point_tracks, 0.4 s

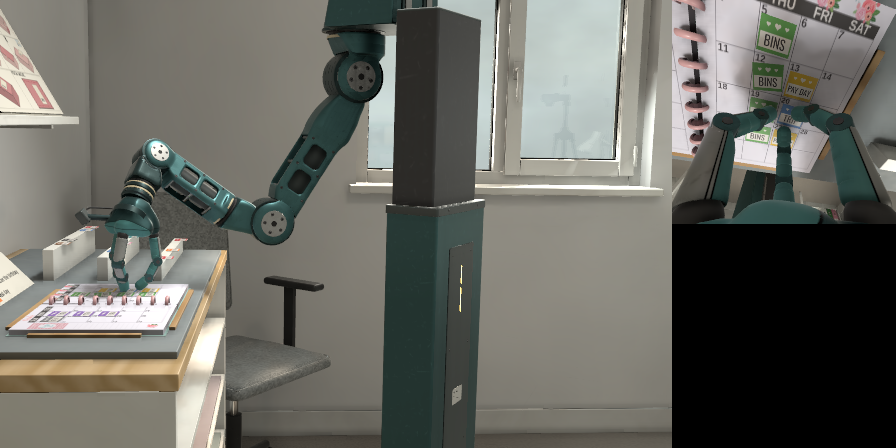R -392 109 1550, -9 99 11, 20 -9 98, 21, tips 0 -19 153, 16 9 153, -16 9 153. Base. Camera 1205, 2 -99 -12
0: (132.2, 218.0, 1.536)
1: (123.4, 282.5, 1.530)
2: (133.0, 279.0, 1.570)
3: (0.000, -0.019, 0.153)
4: (0.016, 0.009, 0.153)
5: (-0.016, 0.009, 0.153)
base: (0.000, 0.000, 0.000)

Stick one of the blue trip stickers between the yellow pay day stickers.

0: (135.0, 220.6, 1.542)
1: (112.3, 282.0, 1.531)
2: (124.1, 279.8, 1.575)
3: (0.000, -0.021, 0.153)
4: (0.018, 0.011, 0.153)
5: (-0.018, 0.011, 0.153)
